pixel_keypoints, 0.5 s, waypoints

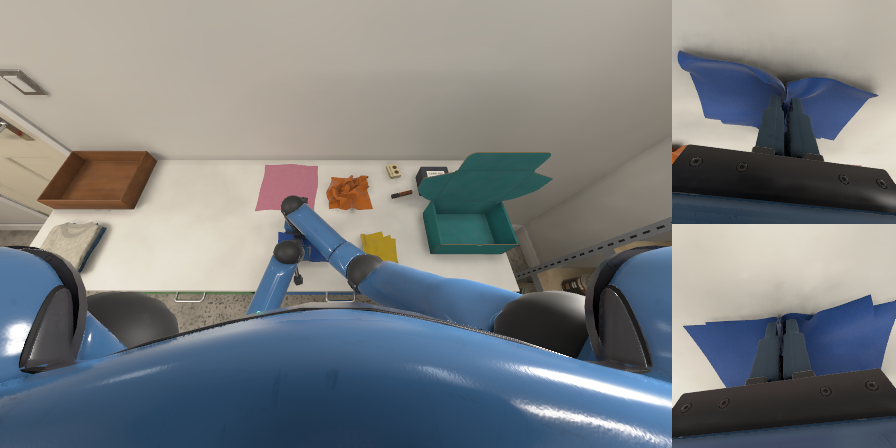R -137 49 908, 0 46 89, 100 1 0, 8. L -134 109 849, 0 12 99, -100 -1 0, 9. Base. Head 0 63. Camera 846, 0 -46 -89

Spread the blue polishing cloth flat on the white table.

R461497504460516503471518503 L458542501461541500467541500 B500500500
